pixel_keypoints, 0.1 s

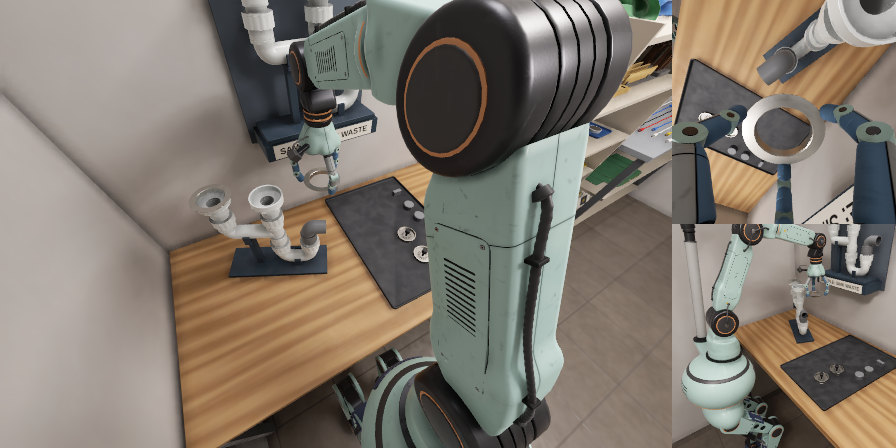R -37 -123 611, 0 64 77, -47 -68 56, 91, tips 0 -54 147, 47 26 147, -46 27 147. Base. Camera 708, 0 -63 -78

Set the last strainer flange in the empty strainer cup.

R462357430477443445461410437t500502500i496498500m503498500 B500500500
